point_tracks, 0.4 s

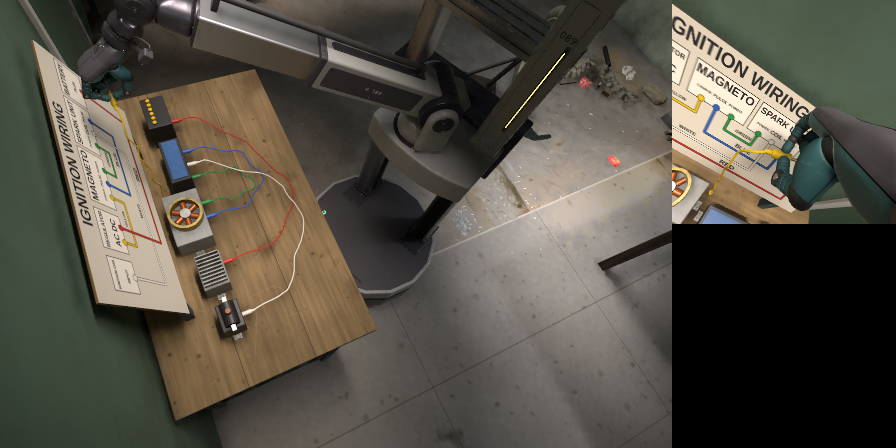R -481 -268 903, -10 48 87, -92 30 -27, 0, tips 18 38 103, 19 58 105, 7 33 70, -8 29 64, -17 31 56. Base. Camera 2019, 14 -40 -91
0: (89.7, 52.7, 0.798)
1: (117.5, 97.9, 0.906)
2: (107.7, 99.9, 0.900)
3: (0.018, 0.038, 0.103)
4: (0.019, 0.058, 0.105)
5: (0.007, 0.033, 0.070)
6: (-0.008, 0.029, 0.064)
7: (-0.017, 0.031, 0.056)
base: (0.000, 0.000, 0.000)

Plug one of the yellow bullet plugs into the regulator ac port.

0: (90.5, 15.1, 0.737)
1: (119.6, 69.1, 0.843)
2: (108.9, 70.1, 0.839)
3: (0.020, 0.050, 0.095)
4: (0.021, 0.047, 0.097)
6: (-0.008, 0.029, 0.063)
7: (-0.017, 0.031, 0.057)
